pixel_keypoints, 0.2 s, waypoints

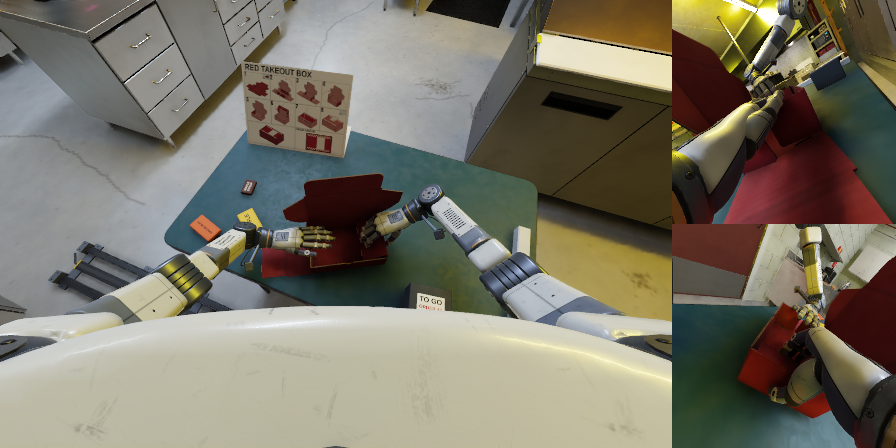R 132 65 828, -27 62 73, -94 0 -35, 56, tips 15 13 124, 21 81 126, 4 87 125, -12 83 121, -27 81 109. L -82 100 854, 61 45 65, -79 34 51, 28, tips 54 -104 74, 27 -141 100, 4 -153 102, -18 -145 97, -40 -122 86. Base. Head 0 62. Camera 1563, 0 -47 -88

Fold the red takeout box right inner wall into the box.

R555496510548529507530530513t501506500i500497500m500497500r500498500l500498500 L448521505468548506481540501t500500501i500497496r500500500l499498496 B500500500
